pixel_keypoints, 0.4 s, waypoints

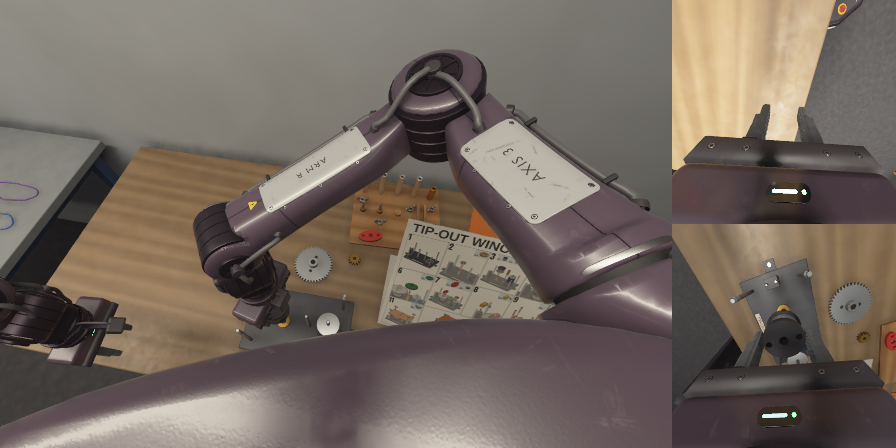R -128 167 603, 0 49 87, 39 -80 46, 58. L -449 239 614, 0 50 87, -9 86 -49, 39. Base. Head -10 60. Camera 1615, 0 -50 -87

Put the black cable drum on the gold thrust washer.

R425596510429646513445600505 L240654500 B500500500
